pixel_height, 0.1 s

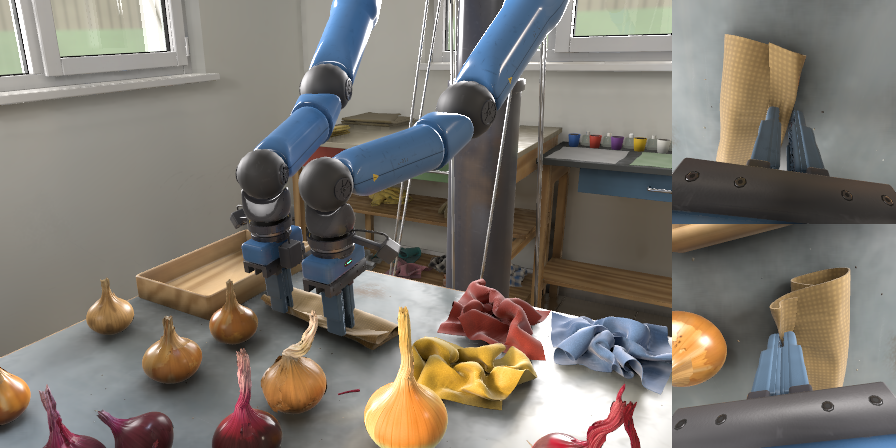R -104 420 880, 6 99 8, 58 -10 81, 4. L -7 419 803, 6 99 8, -57 10 -81, 13. Base. Camera 452, -1 31 95, 100 3 0

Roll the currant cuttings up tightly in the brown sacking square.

R280302032499500500516 L339322032499500500511
